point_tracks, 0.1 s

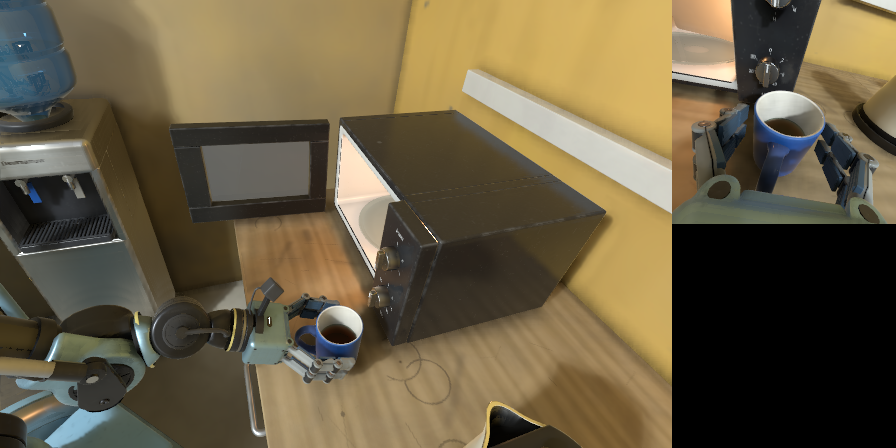R 1 197 604, 89 20 41, 21 63 -75, 101. Camera 590, 6 -78 -63
0: (268.7, 331.3, 0.555)
1: (328.7, 308.1, 0.650)
2: (343.4, 369.4, 0.559)

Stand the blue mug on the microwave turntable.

0: (268.8, 331.1, 0.554)
1: (330.9, 316.3, 0.635)
2: (341.0, 358.2, 0.572)
